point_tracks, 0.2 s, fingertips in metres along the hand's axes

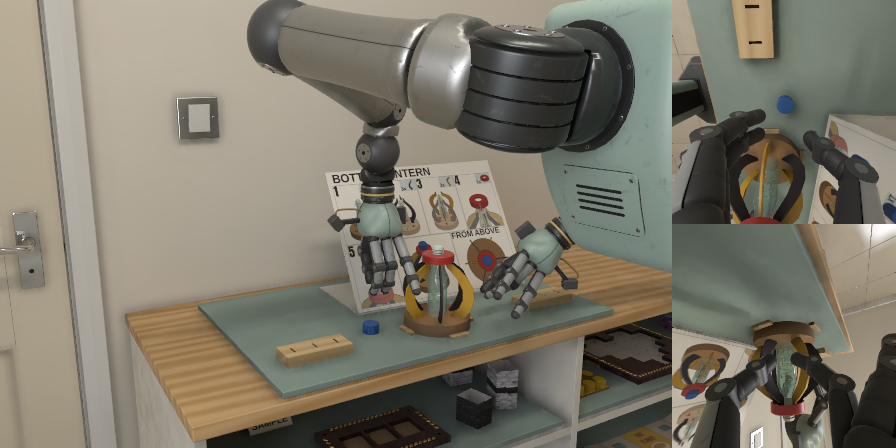R 287 120 1175, -75 64 17, -4 22 -98, 15, tips 0 -17 145, 23 102 129, 0 15 147, -23 101 131. L 75 102 1148, 1 98 21, -39 -19 90, 43, tips 0 31 144, 23 -29 146, 0 -29 147, -23 -100 132. Base. Camera 458, -1 -98 -22
0: (542.0, 247.0, 1.154)
1: (487.9, 285.0, 1.192)
2: (491.8, 291.0, 1.158)
3 thumb: (0.000, -0.017, 0.145)
4 index: (0.023, 0.102, 0.129)
5 middle: (0.000, 0.015, 0.147)
6 ring: (-0.023, 0.101, 0.131)
10: (376.6, 214.3, 1.122)
11: (369.1, 274.6, 1.177)
12: (384.6, 284.0, 1.120)
13 thumb: (0.000, 0.031, 0.144)
14 index: (0.023, -0.029, 0.146)
15 middle: (0.000, -0.029, 0.147)
16 ring: (-0.023, -0.100, 0.132)
base: (0.000, 0.000, 0.000)

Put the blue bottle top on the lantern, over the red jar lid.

0: (542.0, 247.0, 1.154)
1: (487.9, 285.1, 1.192)
2: (491.7, 291.1, 1.158)
3 thumb: (0.000, -0.018, 0.145)
6 ring: (-0.023, 0.103, 0.129)
10: (373.8, 223.4, 1.123)
11: (365.0, 283.1, 1.177)
12: (381.8, 293.2, 1.121)
14 index: (0.023, -0.030, 0.147)
15 middle: (0.000, -0.030, 0.147)
16 ring: (-0.023, -0.103, 0.128)
